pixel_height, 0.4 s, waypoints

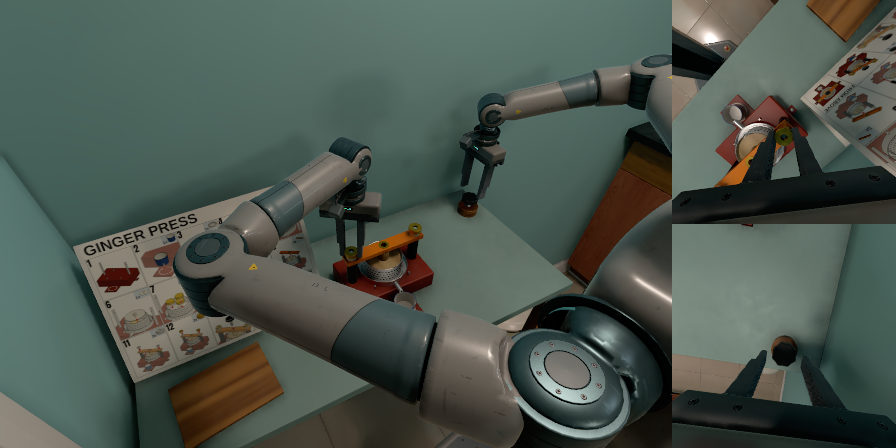R 389 747 943, 0 100 0, -44 0 90, 63. L 8 677 633, 0 100 0, -98 0 19, 30. Base. Camera 841, -3 68 73, 100 4 0

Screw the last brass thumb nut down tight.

R472187094 L350250163500409500515 B500500500
